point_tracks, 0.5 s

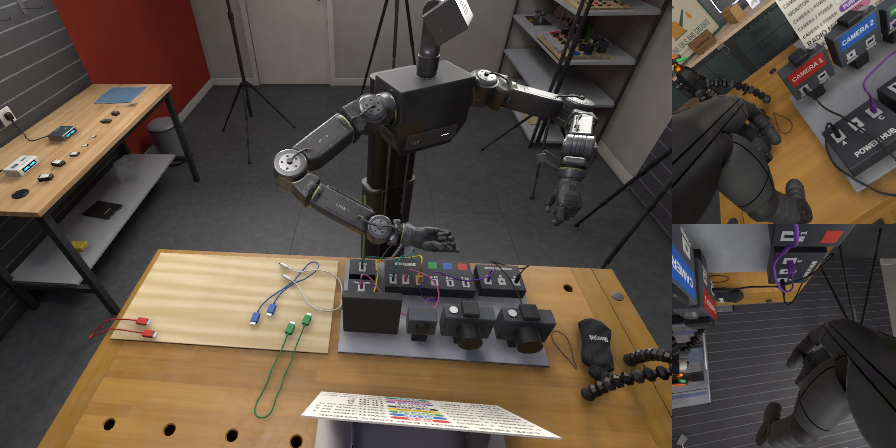R 302 65 923, 73 14 -66, 65 13 75, 24, tips 14 14 90, 14 64 92, 5 36 63, -9 33 55, -18 33 50. L 597 -14 1033, -14 73 67, 13 -65 74, 24, tips 14 -14 91, 13 -64 92, 6 -37 62, -8 -34 56, -18 -33 50. Base. Camera 925, -4 -73 -68
0: (413.7, 240.7, 1.003)
1: (452.1, 248.1, 0.907)
2: (459.2, 249.5, 0.939)
3: (0.014, 0.014, 0.090)
4: (0.014, 0.064, 0.092)
5: (0.005, 0.036, 0.063)
6: (-0.009, 0.033, 0.055)
7: (-0.018, 0.033, 0.050)
10: (572.6, 183.5, 0.953)
11: (545.8, 212.9, 1.049)
12: (550.5, 223.1, 1.016)
13: (0.014, -0.014, 0.091)
14: (0.013, -0.064, 0.092)
15: (0.006, -0.037, 0.062)
16: (-0.008, -0.034, 0.056)
17: (-0.018, -0.033, 0.050)
base: (0.000, 0.000, 0.000)

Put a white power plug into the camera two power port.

0: (411.7, 241.1, 1.002)
1: (449.9, 248.5, 0.906)
2: (457.1, 249.8, 0.939)
10: (570.8, 183.4, 0.951)
11: (544.3, 212.9, 1.048)
12: (549.0, 223.1, 1.015)
13: (0.013, -0.014, 0.091)
14: (0.013, -0.065, 0.092)
base: (-0.038, -0.086, -0.104)
